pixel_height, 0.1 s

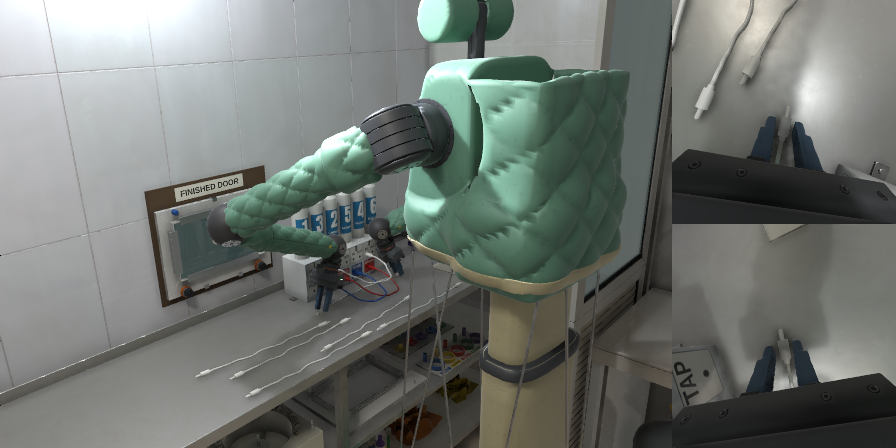R 205 856 1987, 34 91 23, 56 0 -83, 24. L -85 856 1704, -23 91 -34, -82 1 58, 23. Base. Camera 880, -1 31 95, 100 4 0

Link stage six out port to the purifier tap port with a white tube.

R397272015500500500500 L321309014500500500500 B500500500
